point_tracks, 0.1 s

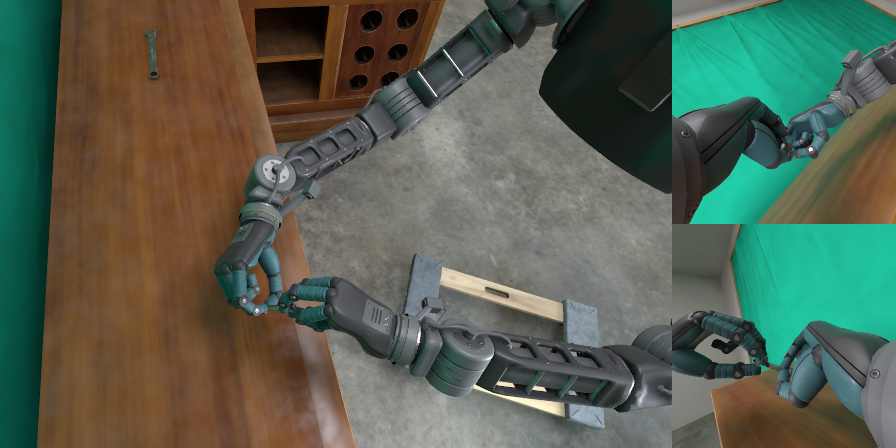R -100 129 580, 28 96 -4, -54 12 -83, 0, tips 18 35 106, 20 50 107, 6 45 63, -10 43 56. L -58 113 565, -88 15 44, 41 70 58, 5, tips 15 -37 123, 24 -57 125, 6 -58 124, -10 -42 57. Base. Camera 1629, 13 -50 -85
0: (239.9, 232.8, 0.585)
1: (268.1, 313.2, 0.589)
2: (258.3, 317.7, 0.572)
3: (0.018, 0.035, 0.106)
4: (0.020, 0.050, 0.107)
5: (0.006, 0.045, 0.063)
6: (-0.010, 0.043, 0.056)
10: (374.0, 300.9, 0.512)
11: (296.4, 311.8, 0.572)
12: (287.8, 301.0, 0.558)
13: (0.015, -0.037, 0.123)
14: (0.024, -0.057, 0.125)
15: (0.006, -0.058, 0.124)
16: (-0.010, -0.042, 0.057)
base: (0.000, 0.000, 0.000)

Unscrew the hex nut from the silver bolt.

0: (239.6, 232.8, 0.585)
1: (267.8, 313.2, 0.589)
2: (257.9, 317.7, 0.572)
3: (0.021, 0.053, 0.097)
4: (0.025, 0.030, 0.087)
5: (0.006, 0.044, 0.063)
10: (374.8, 296.9, 0.513)
11: (296.4, 306.2, 0.572)
12: (288.9, 299.7, 0.558)
13: (0.016, -0.049, 0.119)
14: (0.022, -0.052, 0.123)
15: (0.006, -0.053, 0.122)
16: (-0.010, -0.042, 0.056)
